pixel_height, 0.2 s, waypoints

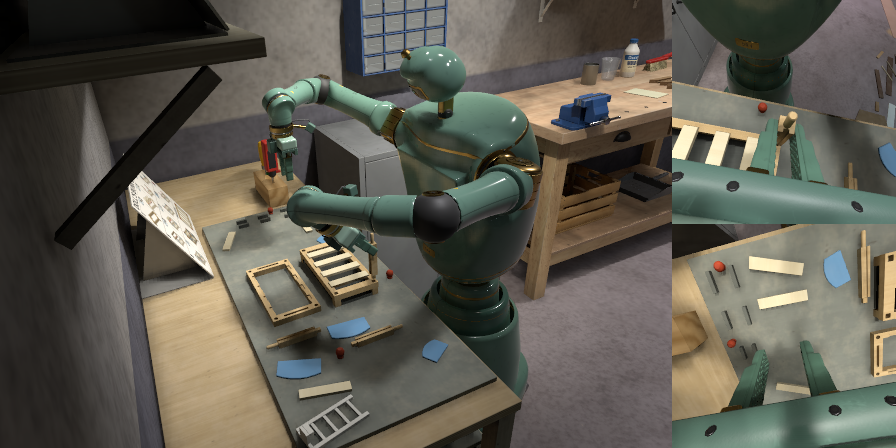R -184 565 1348, 0 100 0, 41 0 -91, 36. L 39 615 986, 63 72 28, 40 1 -91, 15. Base. Camera 763, -3 48 87, 100 7 0

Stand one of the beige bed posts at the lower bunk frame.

R286173198 L368248144499499500485 B500500500
